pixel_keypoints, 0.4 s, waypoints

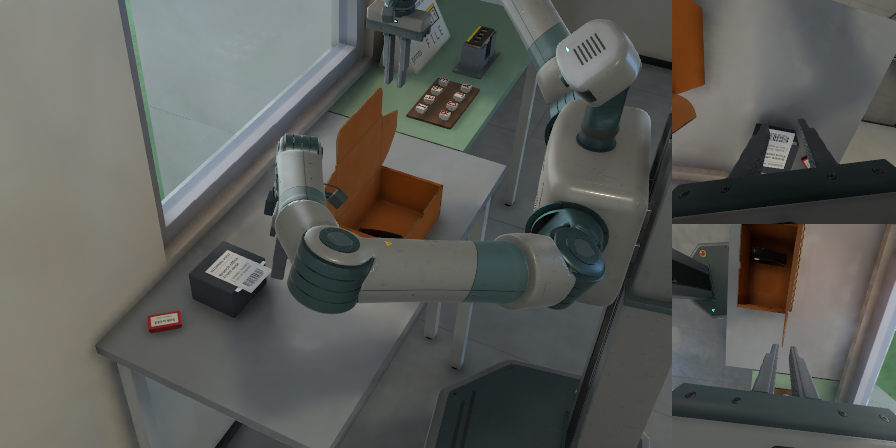R 130 -319 1785, -1 75 66, -88 -32 35, 19. L -107 74 1567, -17 74 65, -14 63 -76, 50. Base. Camera 1236, 0 -75 -66

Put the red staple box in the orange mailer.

R561209500565286500550280500 L373521503361609499363571499 B500500500
